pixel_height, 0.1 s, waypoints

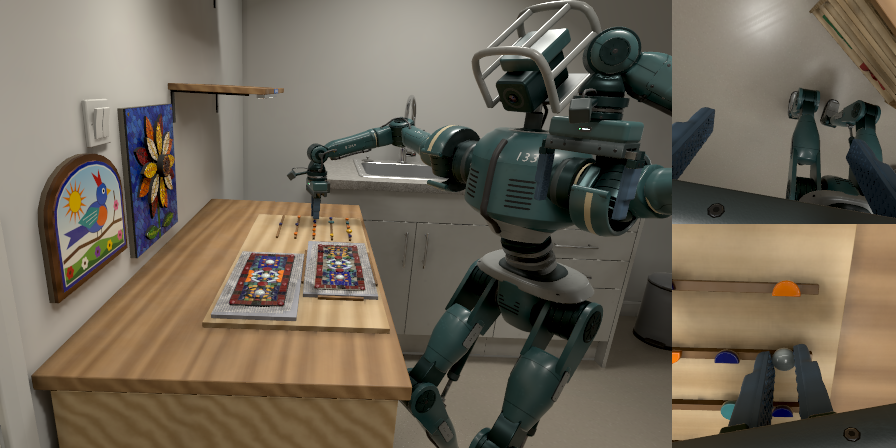R -49 416 1463, 0 100 0, -28 0 96, 18. L 372 142 647, 0 100 0, -55 0 84, 110. Base. Camera 449, 2 29 96, 100 -5 0

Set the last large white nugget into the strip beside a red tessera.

R314210044499500500482 L577200307 B500500500
